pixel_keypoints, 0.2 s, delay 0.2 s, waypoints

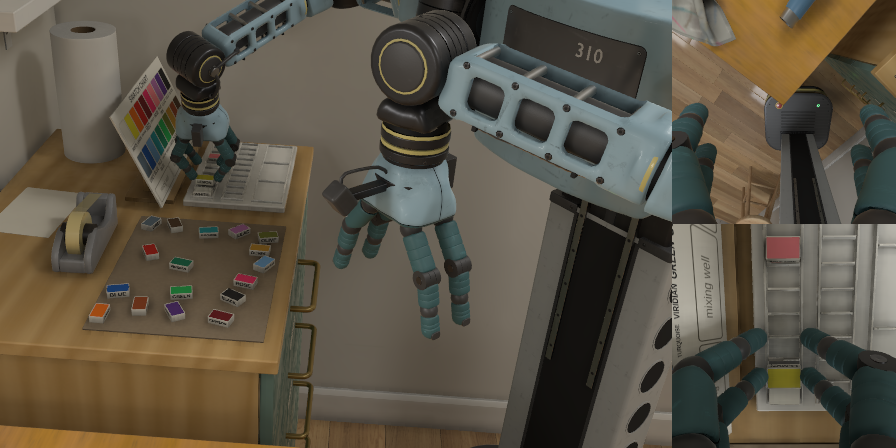R -220 -99 1360, -4 67 74, 100 7 -1, 25, tips 19 -20 131, 19 20 131, -19 21 131, -19 -21 131. L 60 56 757, -5 87 49, -59 -43 68, 112, tips 19 66 131, 19 -66 131, -19 -66 131, -19 66 131. Base. Camera 1446, 6 -87 -49

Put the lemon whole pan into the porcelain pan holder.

R366337503356416503385420503t500500500i500500500m500496499r500505499 L574416500519539500608638500 B500500500
